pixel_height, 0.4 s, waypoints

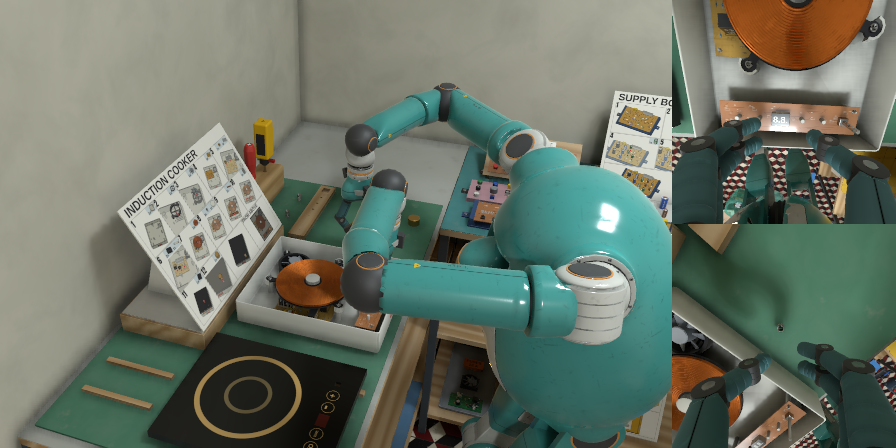R 58 876 1306, 0 100 0, 90 0 44, 28, tips 0 -23 145, 12 22 147, -12 23 147. L 98 874 1098, -3 100 1, 32 0 95, 48, tips 0 33 145, 12 -33 146, -12 -31 146. Base. Camera 976, 0 55 83, 100 -1 0

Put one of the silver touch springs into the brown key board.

R356238068500499501478t500518493i500486495m500486495 L379295145500476498503t500501500i500499500m500498500 B500500500
